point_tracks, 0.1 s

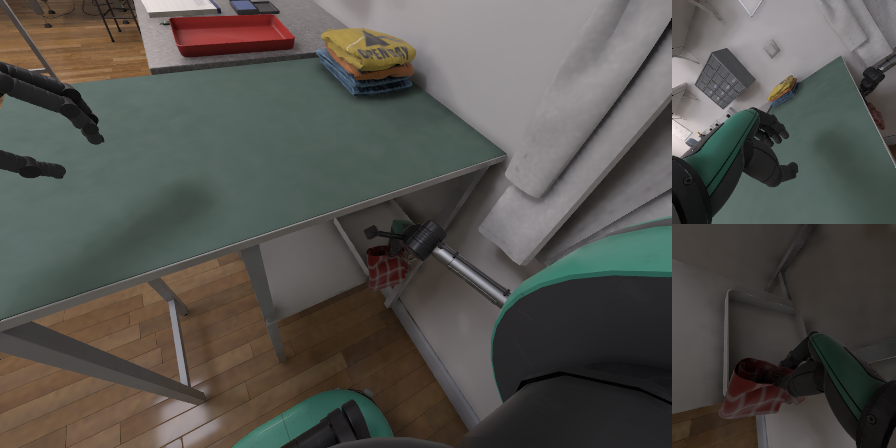R 152 68 736, -9 61 78, 13 -77 62, 1, tips 14 36 126, 20 52 126, 4 53 126, -12 47 121, -27 49 110. L -302 -84 307, 20 31 93, -63 77 -11, 40, tips 15 -19 124, 21 -74 125, 4 -74 125, -13 -75 121, -28 -76 110. Base. Head -28 42. Camera 1222, 9 -61 -79
0: (404.0, 220.7, 0.642)
1: (391.1, 251.4, 0.729)
2: (391.1, 244.9, 0.742)
3: (0.014, 0.036, 0.126)
4: (0.020, 0.052, 0.126)
5: (0.004, 0.053, 0.126)
6: (-0.012, 0.047, 0.121)
7: (-0.027, 0.049, 0.110)
10: (-116.8, 56.2, 0.195)
11: (48.8, 168.8, 0.304)
12: (88.3, 129.9, 0.311)
13: (0.015, -0.019, 0.124)
14: (0.021, -0.074, 0.125)
15: (0.004, -0.074, 0.125)
16: (-0.013, -0.075, 0.121)
17: (-0.028, -0.076, 0.110)
base: (0.000, 0.000, 0.000)
head: (-0.487, 0.732)

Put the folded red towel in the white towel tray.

0: (402.6, 215.4, 0.656)
1: (390.3, 247.1, 0.741)
2: (390.3, 241.3, 0.754)
3: (0.019, 0.070, 0.111)
4: (0.019, 0.033, 0.118)
5: (0.005, 0.044, 0.121)
6: (-0.012, 0.045, 0.120)
10: (-116.9, 56.3, 0.196)
11: (48.8, 168.9, 0.304)
12: (88.3, 129.9, 0.311)
